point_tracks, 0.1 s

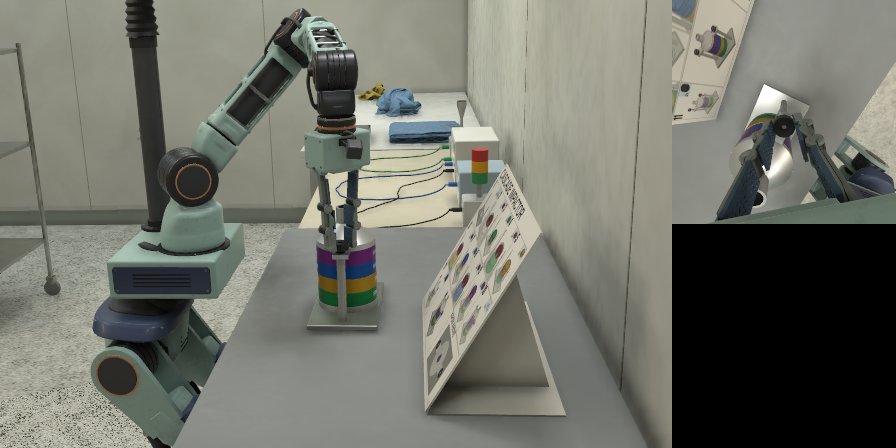R 7 21 1409, 3 96 28, -82 18 -54, 29. Base. Camera 1442, -4 -96 -28
0: (337.0, 166.8, 1.375)
1: (350.8, 232.8, 1.422)
2: (327.3, 238.3, 1.395)
base: (0.000, 0.000, 0.000)

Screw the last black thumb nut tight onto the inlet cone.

0: (337.4, 166.6, 1.376)
1: (351.7, 234.4, 1.413)
2: (326.8, 236.5, 1.405)
